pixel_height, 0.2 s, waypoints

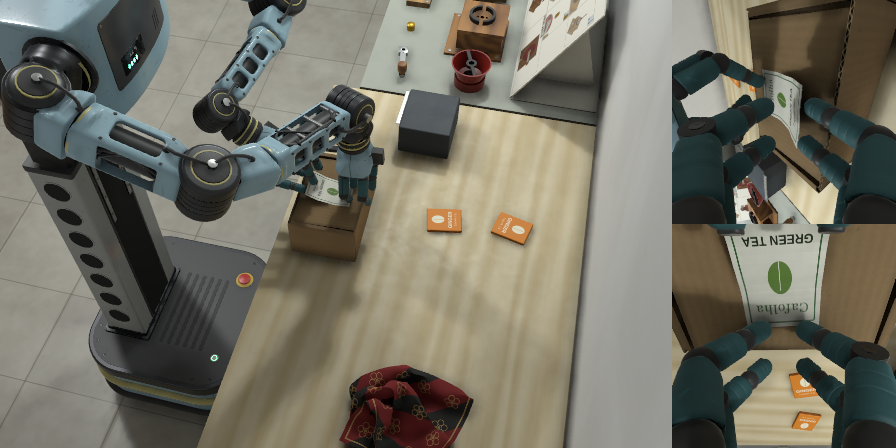R 3 1205 966, 7 100 -2, 25 0 97, 18, tips 19 -17 130, 19 17 130, -19 19 131, -19 -19 131. L -94 1185 991, 74 64 -19, -62 77 16, 23, tips 18 24 130, 19 -16 129, -19 -15 129, -19 20 129. Base. Camera 1311, -3 80 59, 100 4 0

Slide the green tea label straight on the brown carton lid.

R360192101499500499508t499497502i500504502m500500500r500500501 L309175125500500501508t500500501i500492502m500492502r500503501 B500500500
